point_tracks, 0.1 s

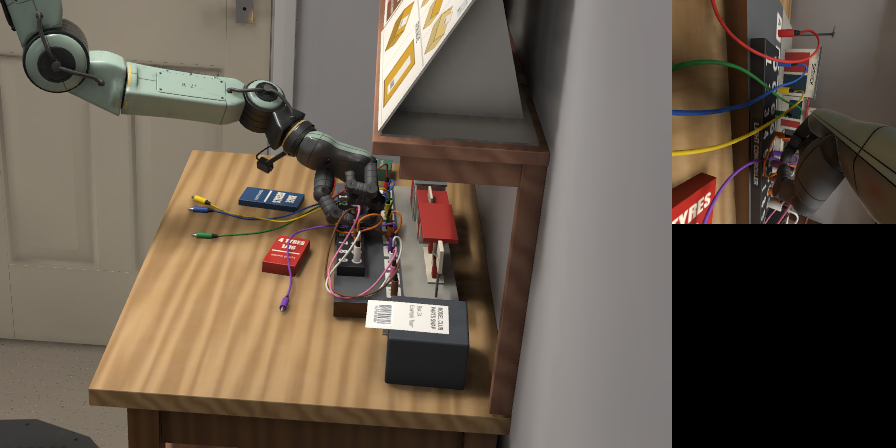R 38 1 1828, 22 87 -44, 95 -9 29, 0, tips 21 41 129, 25 65 132, 8 54 76, -14 51 68. Camera 866, 5 -90 -44
0: (341.9, 161.2, 1.881)
1: (352.6, 224.0, 1.825)
2: (364.2, 222.9, 1.831)
3: (0.021, 0.041, 0.129)
4: (0.025, 0.065, 0.132)
5: (0.008, 0.054, 0.076)
6: (-0.014, 0.051, 0.068)

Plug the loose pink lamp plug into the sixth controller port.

0: (340.6, 166.8, 1.884)
1: (351.0, 229.7, 1.829)
2: (362.5, 228.6, 1.835)
3: (0.025, 0.063, 0.117)
4: (0.030, 0.043, 0.116)
6: (-0.014, 0.051, 0.069)
